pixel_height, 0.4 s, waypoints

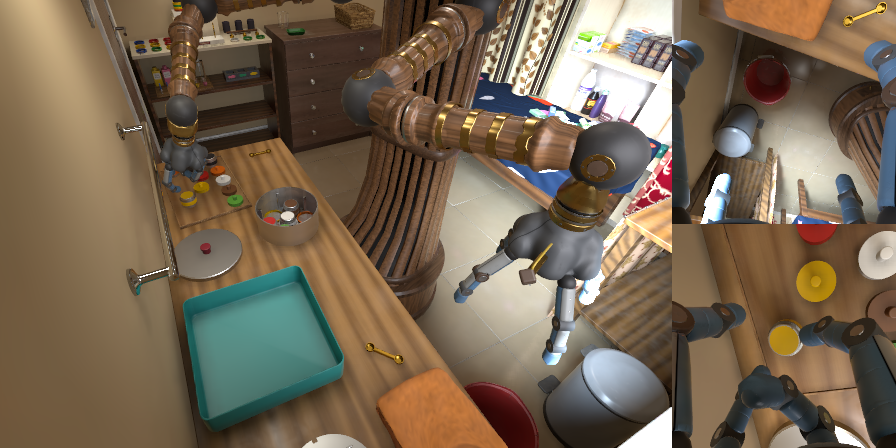R -478 697 964, -26 95 18, 80 32 -50, 19, tips 0 -65 179, 34 0 179, 0 -26 113, -35 0 179. L 335 514 384, 0 100 0, -100 0 0, 195, tips 0 110 179, 110 0 179, 0 -110 179, -110 0 179. Base. Camera 798, 1 67 74, 100 -1 0

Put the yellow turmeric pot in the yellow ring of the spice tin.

R184188071499496501499t500500500i500500500m500500500r500500500 L523295283
